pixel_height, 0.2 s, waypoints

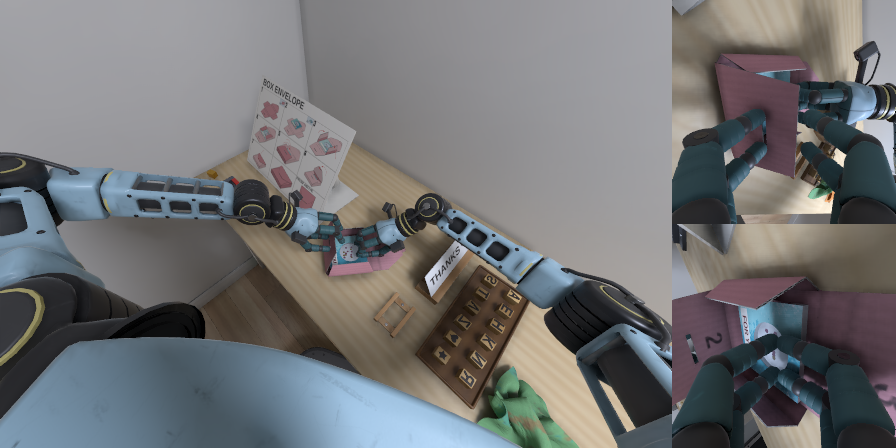R 74 568 308, -69 72 -7, 72 69 8, 0, tips 18 -12 130, 19 1 126, -19 1 126, -19 -11 130. L -10 492 298, 68 73 8, 72 -69 8, 35, tips 19 25 131, 19 -25 131, -19 -25 131, -19 25 131. Base. Camera 586, 0 82 57, 100 0 0

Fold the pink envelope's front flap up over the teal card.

R361249015500500500501t500501500i500505503m500505503r500503499 L335240079501500489499t500500499i500501500m500501499r500500500 B500500500
